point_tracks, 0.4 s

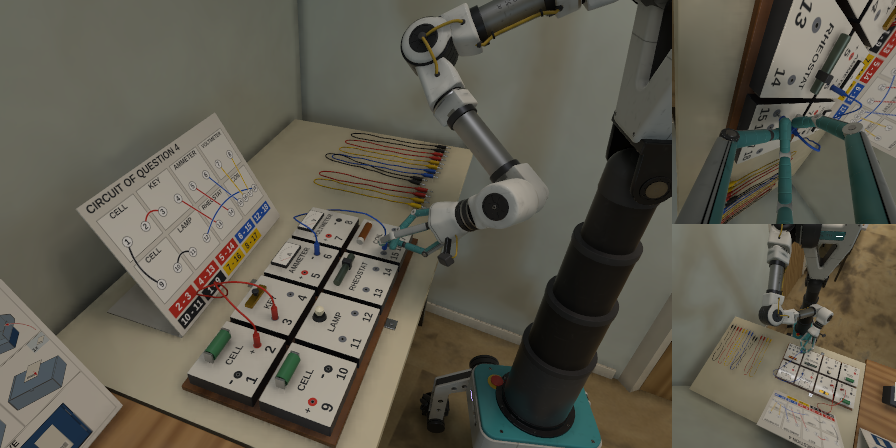R 117 36 1011, -59 24 77, -56 -81 -18, 17, tips 0 3 196, 19 8 197, 19 -9 178. Base. Camera 711, 0 -80 -60
0: (430.1, 226.3, 0.918)
1: (393.4, 246.1, 1.014)
2: (384.2, 232.6, 1.007)
3: (0.000, 0.003, 0.196)
4: (0.019, 0.008, 0.197)
5: (0.019, -0.009, 0.178)
base: (0.000, 0.000, 0.000)

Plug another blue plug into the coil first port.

0: (430.0, 227.0, 0.920)
1: (391.4, 243.9, 1.015)
2: (386.1, 236.0, 1.011)
3: (0.000, 0.011, 0.193)
4: (0.000, 0.000, 0.191)
5: (0.018, -0.010, 0.178)
